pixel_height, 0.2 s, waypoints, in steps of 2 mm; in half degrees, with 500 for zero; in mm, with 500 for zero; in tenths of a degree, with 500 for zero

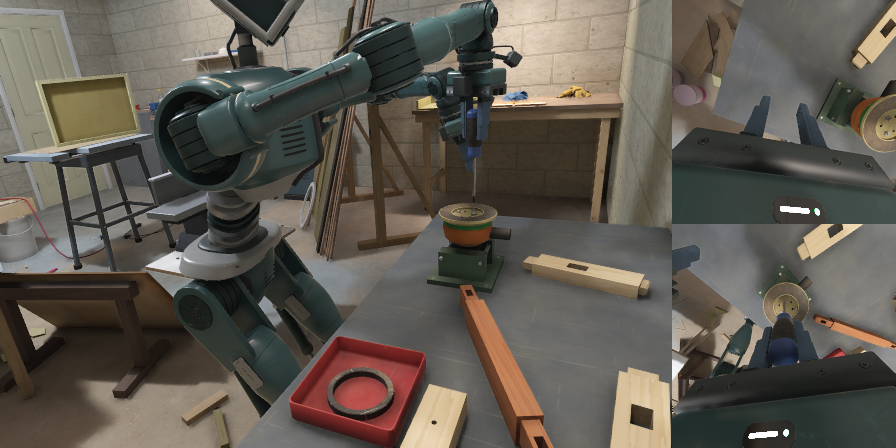R 266 161 895, 0 100 0, 50 0 -86, 28. L 315 272 1093, 30 95 -8, -31 2 -95, 38. Base. Camera 1227, -3 34 94, 100 10 0

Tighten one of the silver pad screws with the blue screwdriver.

R474132533500500500473 L470163477500500500500 B499500500
